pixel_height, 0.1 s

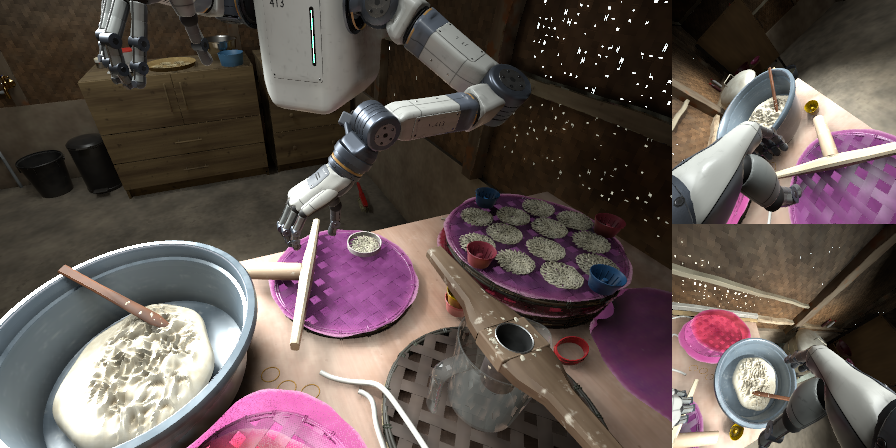R -212 103 485, 0 100 0, -45 0 -89, 96, tips 15 -12 123, 21 106 124, 4 106 125, -13 107 122, -28 104 102. L -50 394 506, 0 100 0, 97 0 23, 52, tips 15 -13 124, 21 -80 125, 4 -81 125, -12 -81 122, -27 -83 109. Camera 581, -1 60 80, 100 2 0

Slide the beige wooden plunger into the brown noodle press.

R172065478 L306243158499518500500t500500500i500500500m500500500r500500500l500500500
